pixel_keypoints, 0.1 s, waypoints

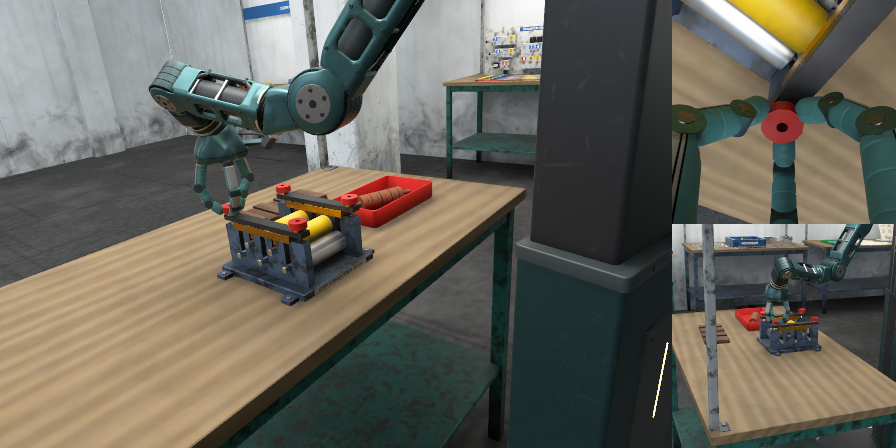R -201 -33 908, 9 93 36, -56 35 -75, 24, tips 0 -21 151, 16 9 150, -19 11 151. Base. Camera 411, -9 -93 -36

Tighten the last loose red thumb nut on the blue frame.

R384380502400468496390475508t500507496i491495495m510494495 B500500499
